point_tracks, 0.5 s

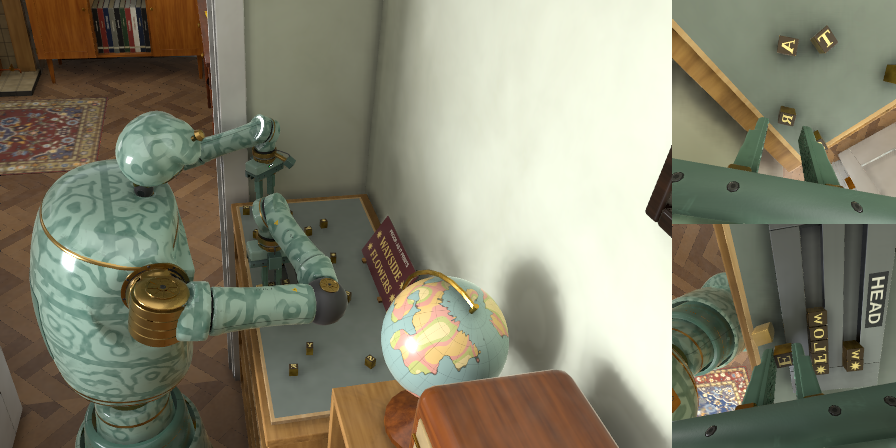R -159 144 1567, -6 82 57, 95 -12 28, 19. L -210 -89 1897, -5 82 57, -64 41 -65, 35. Base. Camera 1941, 5 -82 -58
0: (270.5, 242.6, 1.498)
1: (262.3, 282.9, 1.562)
2: (277.9, 280.5, 1.573)
10: (263.5, 157.4, 1.828)
11: (257.4, 196.5, 1.879)
12: (270.5, 189.4, 1.915)
base: (0.000, 0.000, 0.000)

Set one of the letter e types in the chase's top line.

0: (284.6, 227.4, 1.545)
1: (278.4, 266.3, 1.612)
2: (289.4, 265.4, 1.617)
10: (263.6, 157.4, 1.829)
11: (257.5, 196.5, 1.880)
12: (270.6, 189.5, 1.915)
